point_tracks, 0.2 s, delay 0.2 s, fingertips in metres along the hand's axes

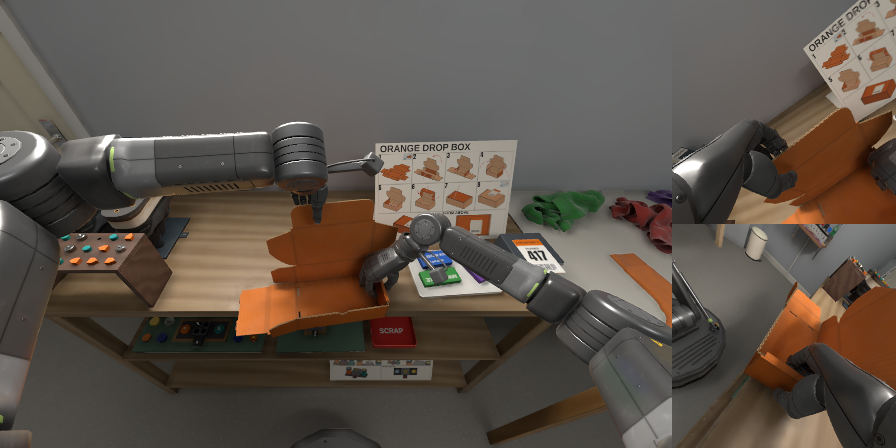R 111 174 670, 5 72 69, -99 12 -6, 5, tips 16 38 123, 23 57 125, 4 58 124, -12 59 121, -27 59 109. L -40 -27 549, 0 69 73, 7 72 -69, 23, tips 15 -28 124, 21 -66 125, 4 -65 125, -13 -66 121, -27 -68 109. Base. Head 0 42. Camera 1409, 0 -73 -69
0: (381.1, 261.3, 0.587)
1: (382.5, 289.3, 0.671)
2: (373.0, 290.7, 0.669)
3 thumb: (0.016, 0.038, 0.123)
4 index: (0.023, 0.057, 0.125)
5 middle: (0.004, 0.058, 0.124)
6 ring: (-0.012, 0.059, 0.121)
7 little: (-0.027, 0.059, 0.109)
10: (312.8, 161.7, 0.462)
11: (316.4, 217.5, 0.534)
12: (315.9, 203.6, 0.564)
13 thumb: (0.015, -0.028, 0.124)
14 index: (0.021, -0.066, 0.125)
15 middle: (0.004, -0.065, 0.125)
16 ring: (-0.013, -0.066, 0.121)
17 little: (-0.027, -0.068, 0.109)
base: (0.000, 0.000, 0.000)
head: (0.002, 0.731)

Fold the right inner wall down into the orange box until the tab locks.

0: (381.2, 261.6, 0.588)
1: (384.4, 289.4, 0.672)
2: (371.4, 291.2, 0.670)
3 thumb: (0.016, 0.031, 0.123)
4 index: (0.026, 0.063, 0.125)
5 middle: (0.004, 0.064, 0.124)
6 ring: (-0.012, 0.065, 0.121)
7 little: (-0.027, 0.066, 0.109)
10: (312.8, 161.7, 0.462)
11: (316.4, 217.5, 0.534)
12: (315.9, 203.5, 0.564)
14 index: (0.022, -0.066, 0.125)
15 middle: (0.004, -0.065, 0.126)
16 ring: (-0.013, -0.065, 0.121)
17 little: (-0.028, -0.068, 0.109)
